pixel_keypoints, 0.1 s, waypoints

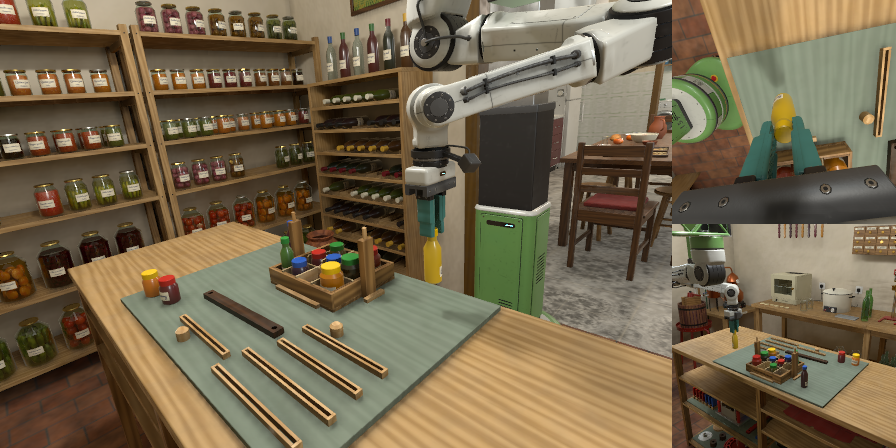R 184 8 722, 9 95 29, -73 26 -63, 21. Base. Camera 430, -9 -95 -29

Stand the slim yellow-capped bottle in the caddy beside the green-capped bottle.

R564403501570493493564498511 B500500500
